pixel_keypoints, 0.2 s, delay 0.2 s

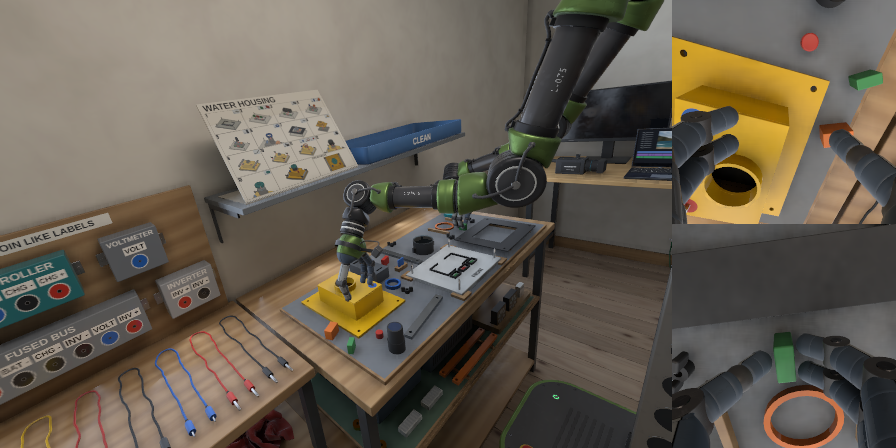R 536 -1 1336, 13 94 33, -76 31 -57, 18, tips 0 -18 145, 12 18 146, -12 18 146. L 57 166 839, 16 92 35, -61 37 -70, 68, tips 0 43 145, 12 -42 147, -12 -42 147. Base. Camera 586, -16 -92 -35

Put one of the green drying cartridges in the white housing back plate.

R625457500626497496623499504t500506500i500495501m500495501 L514531500510606497530579503t500501500i500500500m500500500 B500500500
